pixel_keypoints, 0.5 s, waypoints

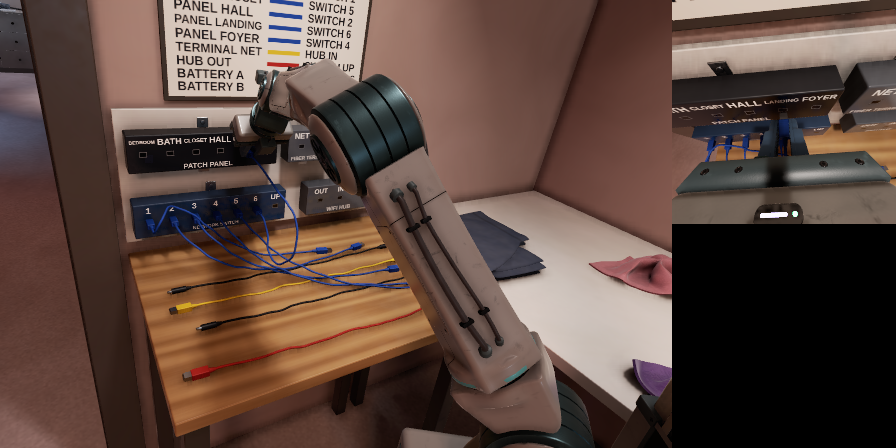R -188 -160 926, -43 27 86, 86 -14 48, 14. Base. Camera 555, 11 -89 -45

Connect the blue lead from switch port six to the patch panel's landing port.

R427348513406386515415386508 B500500500
